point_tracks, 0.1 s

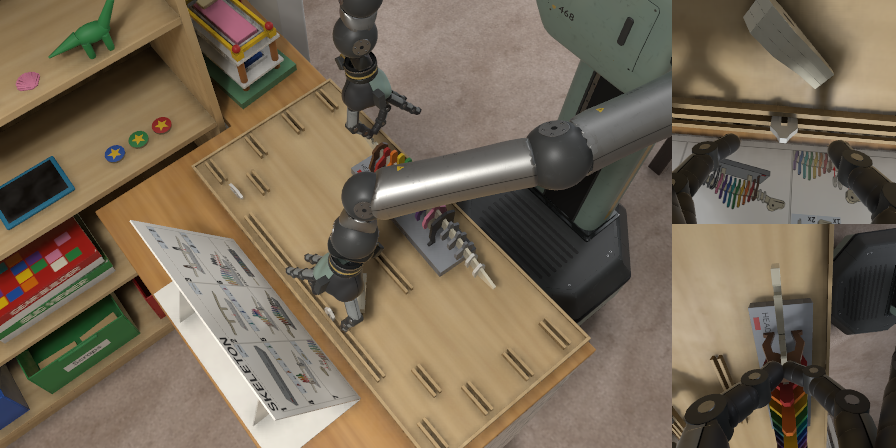R 71 -187 1353, 17 58 80, 82 -53 21, 0, tips 0 -9 145, 23 93 137, 0 5 146, -23 94 137. L -10 152 1272, -17 58 80, 61 70 -38, 72, tips 0 46 145, 23 -103 129, 0 -44 147, -23 -99 132. Base. Camera 1258, -5 -47 -88
0: (363.0, 83.2, 1.257)
1: (367.1, 130.7, 1.351)
2: (375.3, 125.6, 1.355)
3: (0.000, -0.009, 0.145)
4: (0.023, 0.093, 0.137)
5: (0.000, 0.005, 0.146)
6: (-0.023, 0.094, 0.137)
10: (341.1, 271.2, 1.176)
11: (344.9, 323.8, 1.254)
12: (315.0, 286.8, 1.289)
13: (0.000, 0.046, 0.145)
14: (0.023, -0.103, 0.129)
15: (0.000, -0.044, 0.147)
16: (-0.023, -0.099, 0.132)
base: (0.000, 0.000, 0.000)

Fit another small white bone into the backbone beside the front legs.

0: (363.0, 83.2, 1.257)
1: (367.0, 130.8, 1.351)
2: (375.2, 125.6, 1.355)
3: (0.000, -0.007, 0.144)
4: (0.023, 0.096, 0.135)
5: (0.000, 0.000, 0.144)
6: (-0.023, 0.095, 0.135)
10: (341.3, 275.3, 1.189)
11: (343.9, 324.9, 1.270)
12: (317.2, 291.9, 1.301)
13: (0.000, 0.041, 0.145)
15: (0.000, -0.039, 0.147)
16: (-0.023, -0.102, 0.129)
